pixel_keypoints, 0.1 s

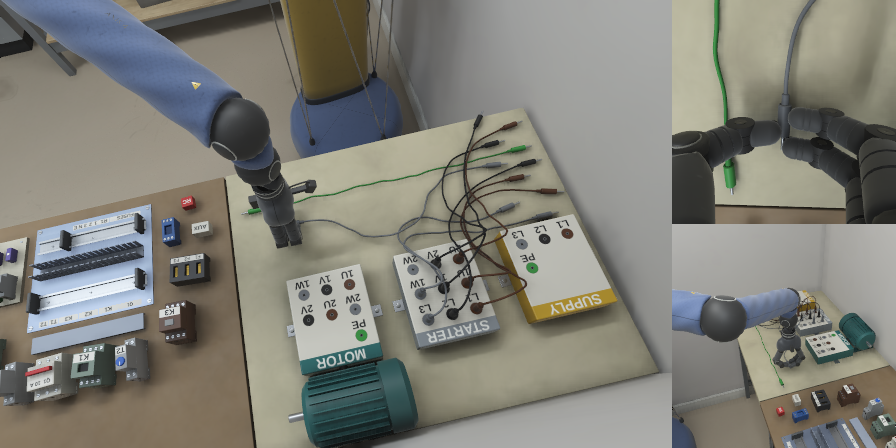R -108 2 909, 9 40 91, 20 89 -41, 3, tips 0 -14 160, 15 13 161, -15 9 159. Camera 846, -9 -39 -92

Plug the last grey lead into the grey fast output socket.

R442468509453498506454507509t500508495i500492496m500497499
